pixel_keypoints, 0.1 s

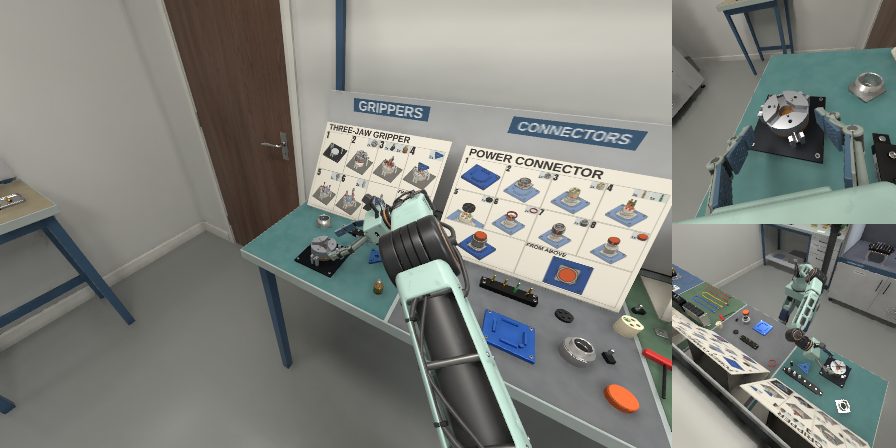R 4 62 825, -78 40 47, 17 -60 79, 100. Base. Camera 606, 0 -81 -59

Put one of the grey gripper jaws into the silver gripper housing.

R547511463512546491517521454
